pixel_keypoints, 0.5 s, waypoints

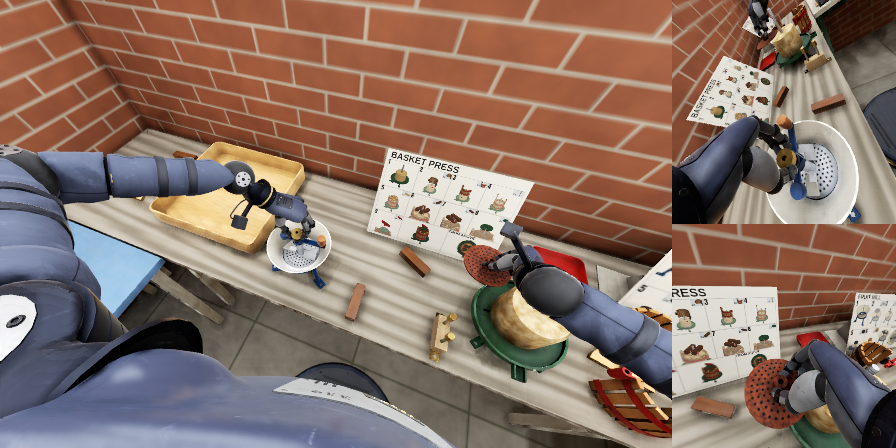R 372 90 602, -20 22 95, 88 -40 28, 7, tips 16 32 124, 15 62 125, 7 45 63, -10 43 56, -22 41 51. L -110 25 700, -1 58 82, -100 -1 0, 22, tips 17 -29 124, 24 -66 125, 4 -67 125, -10 -42 56, -22 -42 51. Base. Head 17 55. Camera 1543, 0 -57 -82

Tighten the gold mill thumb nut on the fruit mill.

R704547500652558502658552498t502511497i501488496m500500500r500500500l500500501 L454470502458506511463516493t500464483i497519493m501520491r500499499l500500499 B500500500
